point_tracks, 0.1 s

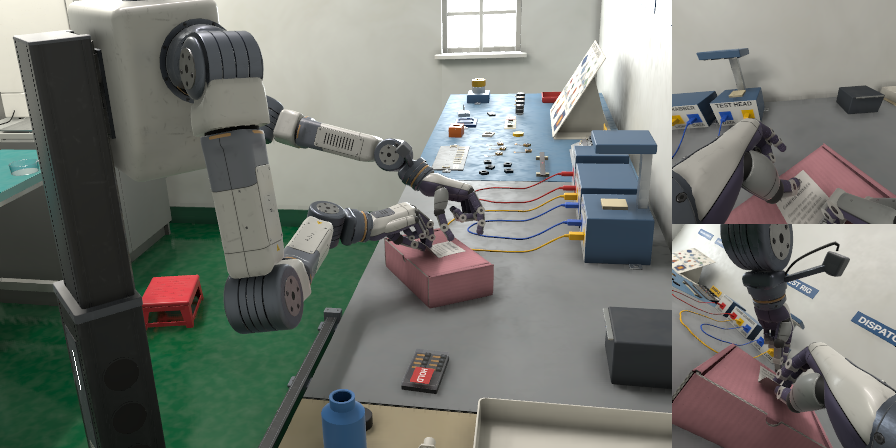R 172 39 1488, 66 61 45, 68 -73 -1, 0, tips 14 42 124, 24 52 126, 6 53 125, -10 43 56, -22 42 51. L 259 15 1506, 19 95 -25, -97 21 7, 28, tips 15 -17 125, 15 -77 126, 6 -43 74, -10 -40 66, -22 -39 60. Base. Camera 657, -6 -93 -35
0: (383.7, 205.2, 1.434)
1: (418.2, 246.1, 1.488)
2: (425.1, 238.7, 1.488)
3: (0.014, 0.042, 0.124)
4: (0.024, 0.052, 0.126)
5: (0.006, 0.053, 0.125)
6: (-0.010, 0.043, 0.056)
7: (-0.022, 0.042, 0.051)
10: (450.0, 174.6, 1.535)
11: (451.9, 232.7, 1.507)
12: (475.3, 227.7, 1.504)
13: (0.015, -0.017, 0.125)
14: (0.015, -0.077, 0.126)
15: (0.006, -0.043, 0.074)
16: (-0.010, -0.040, 0.066)
17: (-0.022, -0.039, 0.060)
base: (0.000, 0.000, 0.000)

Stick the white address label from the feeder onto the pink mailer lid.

0: (383.6, 205.2, 1.434)
1: (418.1, 246.1, 1.488)
2: (424.9, 238.8, 1.487)
3: (0.016, 0.055, 0.119)
4: (0.022, 0.043, 0.122)
5: (0.005, 0.045, 0.121)
10: (450.4, 174.7, 1.534)
11: (452.4, 233.0, 1.506)
12: (475.8, 227.9, 1.503)
14: (0.015, -0.076, 0.126)
15: (0.006, -0.044, 0.074)
17: (-0.021, -0.039, 0.060)
